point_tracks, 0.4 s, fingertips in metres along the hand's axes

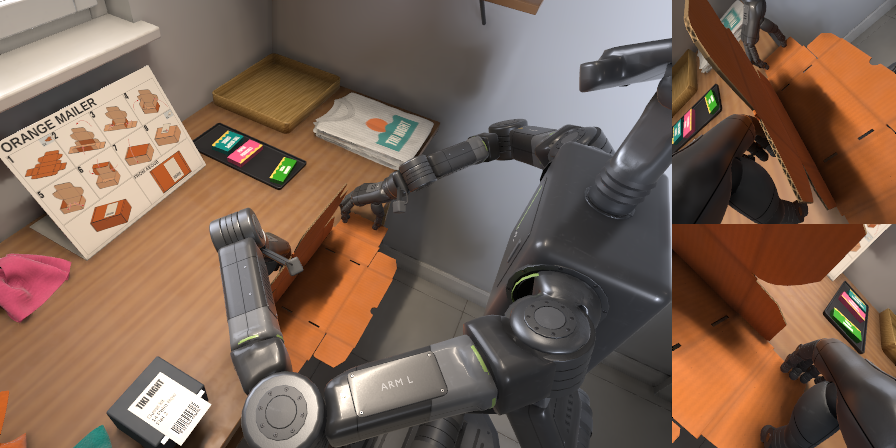R 66 -5 1169, -11 68 73, -95 -28 12, 65, tips 14 7 124, 21 88 125, 4 86 125, -12 89 122, -28 90 108. L -136 114 899, -20 74 64, -45 51 -73, 62, tips 15 -8 124, 21 -86 125, 4 -85 126, -12 -86 122, -27 -87 110. Base. Camera 856, 10 -68 -73
0: (367.2, 188.0, 1.081)
1: (375.0, 225.5, 1.164)
2: (344.6, 216.5, 1.174)
3 thumb: (0.014, 0.007, 0.124)
4 index: (0.021, 0.088, 0.125)
5 middle: (0.004, 0.086, 0.125)
6 ring: (-0.012, 0.089, 0.122)
7 little: (-0.028, 0.090, 0.108)
10: (275.4, 236.1, 0.822)
11: (257.4, 290.5, 0.869)
12: (279.9, 266.5, 0.929)
13 thumb: (0.015, -0.008, 0.124)
14 index: (0.021, -0.086, 0.125)
15 middle: (0.004, -0.085, 0.126)
16 ring: (-0.012, -0.086, 0.122)
17 little: (-0.027, -0.087, 0.110)
base: (0.000, 0.000, 0.000)

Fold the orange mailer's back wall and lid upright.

0: (367.6, 191.6, 1.089)
1: (375.8, 228.6, 1.171)
2: (345.0, 219.6, 1.182)
3 thumb: (0.015, 0.006, 0.124)
5 middle: (0.004, 0.088, 0.126)
10: (248.1, 247.0, 0.787)
11: (228.4, 301.8, 0.835)
12: (252.4, 275.5, 0.895)
13 thumb: (0.015, -0.009, 0.124)
14 index: (0.021, -0.086, 0.126)
15 middle: (0.004, -0.085, 0.125)
17 little: (-0.027, -0.089, 0.109)
